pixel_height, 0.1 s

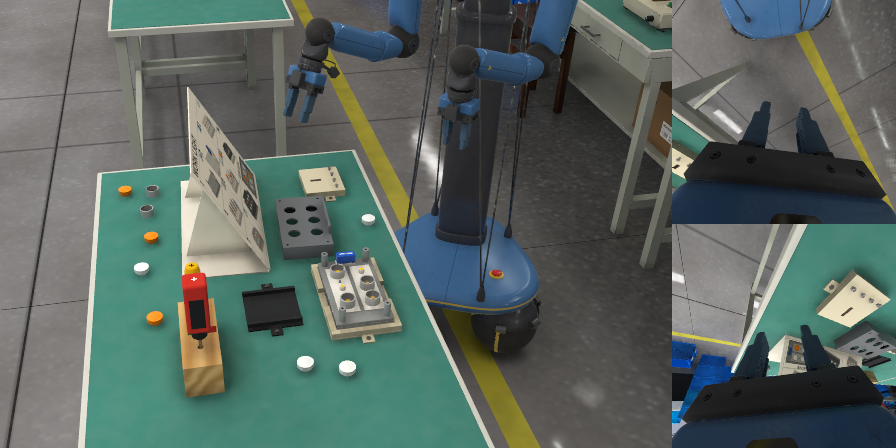R -97 963 1957, -28 91 -32, 76 0 -65, 46. L 320 995 1878, 0 100 0, 83 0 -56, 38. Base. Camera 1089, 1 56 83, 100 -1 0

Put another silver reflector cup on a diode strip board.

R295114126500500500500 L454140094500500500500 B480466528
